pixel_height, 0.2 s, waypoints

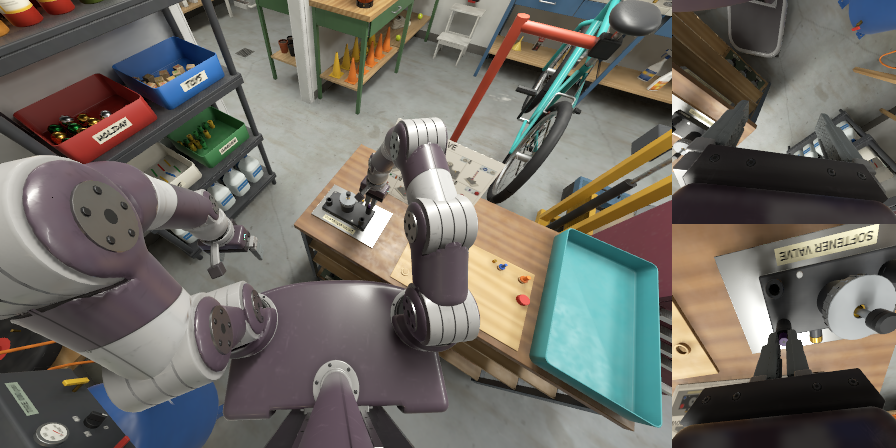R 137 752 502, -1 100 -1, -84 0 54, 13. L -256 575 221, 0 100 0, -100 0 -3, 94. Base. Camera 855, 0 88 48, 100 0 0

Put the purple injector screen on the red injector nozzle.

R369203100500500500497 L240254280500500500500 B500500500
